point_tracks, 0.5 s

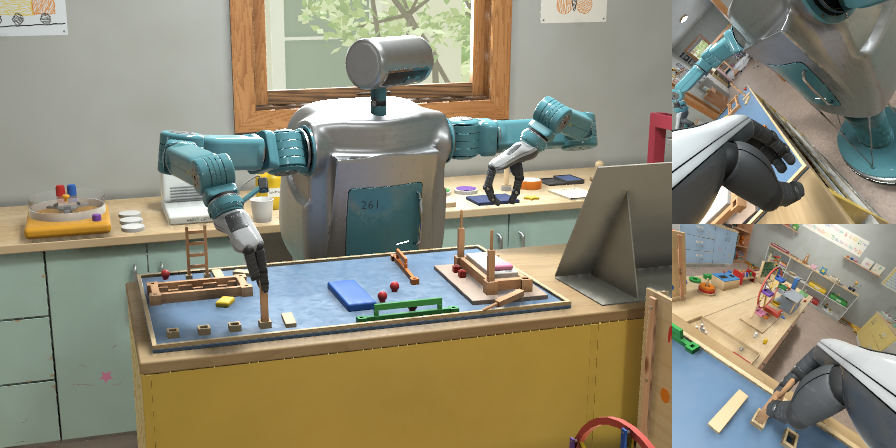R -132 106 1679, 26 92 30, 28 23 -93, 1, tips 15 35 124, 16 56 126, 7 44 68. L 393 -59 2193, 1 97 24, 99 -5 16, 22, tips 15 -28 124, 23 -65 125, 6 -65 125. Base. Camera 591, -1 -97 -24
0: (242.0, 220.6, 1.642)
1: (260.2, 280.5, 1.688)
2: (262.6, 283.8, 1.669)
3: (0.015, 0.035, 0.124)
4: (0.016, 0.056, 0.126)
5: (0.007, 0.044, 0.068)
10: (504.8, 147.1, 2.165)
11: (511.8, 197.5, 2.197)
12: (494.6, 198.4, 2.190)
13: (0.015, -0.028, 0.124)
14: (0.023, -0.065, 0.125)
15: (0.006, -0.065, 0.125)
base: (0.000, 0.000, 0.000)

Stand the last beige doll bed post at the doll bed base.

0: (286.6, 183.7, 1.652)
1: (303.4, 244.4, 1.697)
2: (306.0, 247.3, 1.679)
3: (0.016, 0.046, 0.121)
4: (0.018, 0.045, 0.122)
5: (0.007, 0.044, 0.064)
10: (504.8, 147.1, 2.165)
11: (511.9, 197.5, 2.197)
12: (494.5, 198.4, 2.190)
14: (0.023, -0.065, 0.126)
15: (0.006, -0.066, 0.125)
